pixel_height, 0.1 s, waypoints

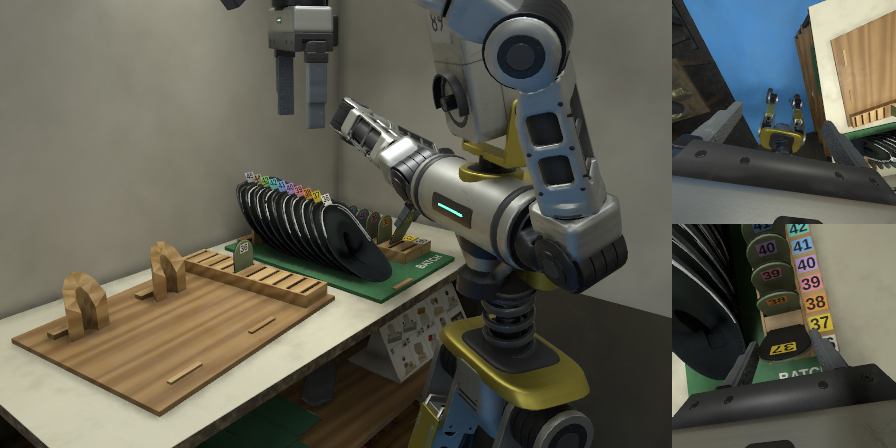R 202 502 1560, -40 85 33, 63 0 78, 69. L -44 96 736, 0 100 0, -36 0 93, 110. Base. Camera 628, 0 31 95, 100 -1 0

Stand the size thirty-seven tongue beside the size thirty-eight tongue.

R406220122499500500490 L298110532 B500500500
